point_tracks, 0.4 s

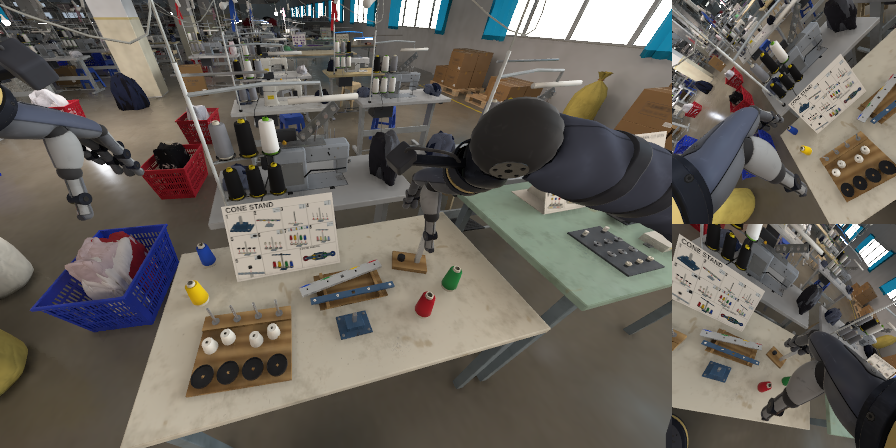R 151 -3 440, 0 75 66, -6 -66 75, 96, tips 15 -12 123, 21 106 124, 4 106 125, -13 107 122, -28 104 102. L -343 -56 367, 0 75 66, 6 66 -75, 96, tips 15 12 123, 21 -106 124, 4 -106 125, -13 -107 122, -28 -104 102. Base. Head -3 41. Camera 803, 0 -75 -66
0: (435.5, 160.5, 0.361)
1: (428.7, 244.0, 0.396)
2: (408.4, 202.4, 0.483)
3: (0.015, -0.012, 0.123)
4: (0.021, 0.106, 0.124)
5: (0.004, 0.106, 0.125)
6: (-0.013, 0.107, 0.122)
7: (-0.028, 0.104, 0.102)
10: (49.4, 101.3, 0.288)
11: (83.2, 210.0, 0.324)
12: (132.7, 168.2, 0.411)
13: (0.015, 0.012, 0.123)
14: (0.021, -0.106, 0.124)
15: (0.004, -0.106, 0.125)
16: (-0.013, -0.107, 0.122)
17: (-0.028, -0.104, 0.102)
base: (0.000, 0.000, 0.000)
head: (-0.058, 0.718)

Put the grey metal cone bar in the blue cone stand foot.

0: (437.2, 160.6, 0.360)
1: (430.0, 244.4, 0.395)
2: (409.5, 202.5, 0.482)
10: (49.7, 101.1, 0.288)
11: (83.4, 210.0, 0.323)
12: (132.9, 168.1, 0.410)
base: (0.039, -0.004, -0.226)
